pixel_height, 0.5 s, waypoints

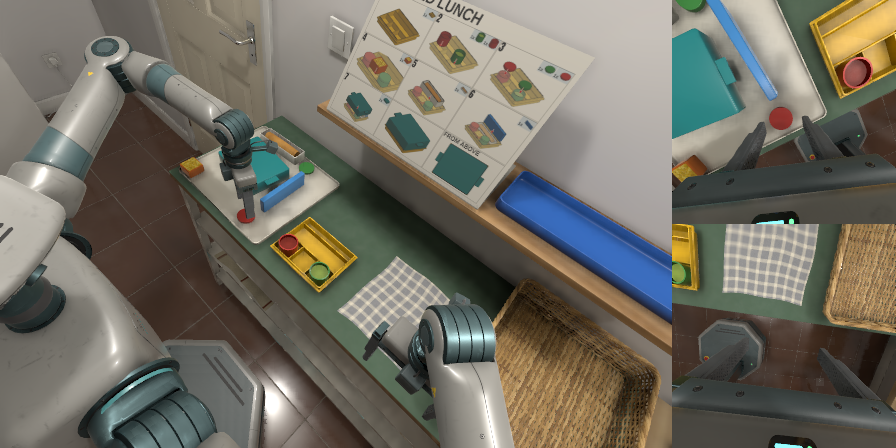R 186 636 129, 0 100 0, 72 0 -69, 128. L -173 750 608, 0 100 -1, 45 -1 -89, 67. Base. Camera 825, 9 80 60, 99 -11 0

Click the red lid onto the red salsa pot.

R397380189500500500500 L243205061501498500500 B500500500
